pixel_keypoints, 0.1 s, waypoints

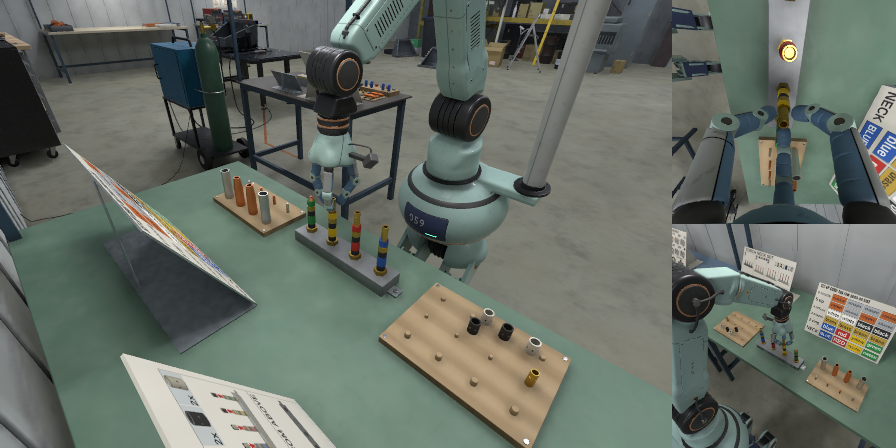R -8 -50 708, -2 83 55, -94 17 -29, 22, tips 0 -19 147, 16 9 146, -17 9 147. Base. Camera 496, 2 -83 -56

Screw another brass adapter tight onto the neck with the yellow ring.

R496382499499455518492472481t500500500i500500500m500500500 B500499500
